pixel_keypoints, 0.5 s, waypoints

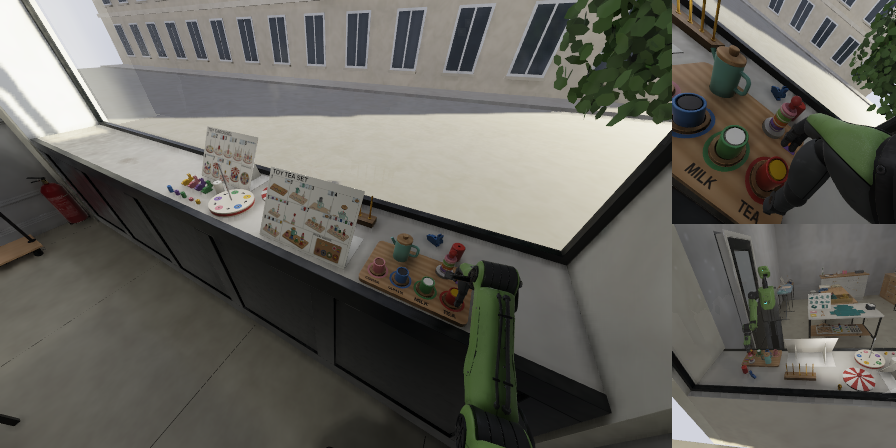R 373 203 684, 0 77 64, 42 -58 70, 76, tips 15 1 125, 24 93 126, 6 92 126, -10 40 64. Base. Camera 672, 0 -77 -63

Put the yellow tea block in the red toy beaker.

R638553481621614478623573489t500499500i500501500m500501500r500500502 B500500501
